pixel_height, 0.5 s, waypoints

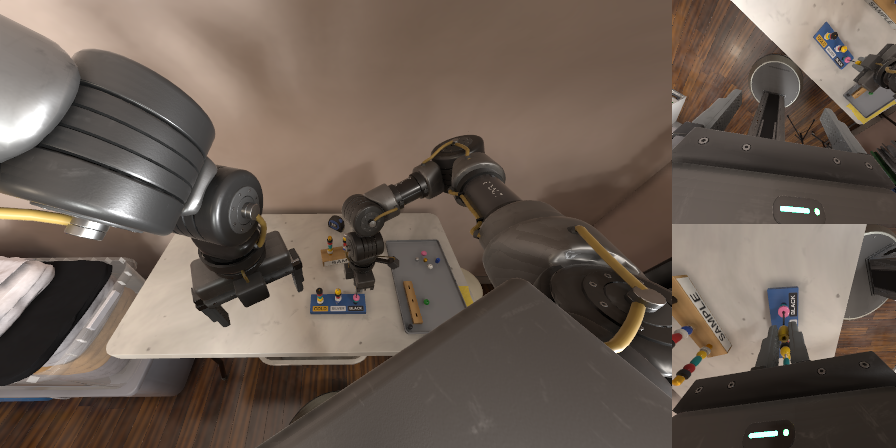R 68 639 337, 0 100 0, 18 0 -98, 14. L -117 350 160, 0 100 0, 88 0 47, 110. Base. Camera 780, 0 73 68, 100 0 0

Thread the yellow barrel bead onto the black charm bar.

R357286134500500500486 L262299430 B500500500
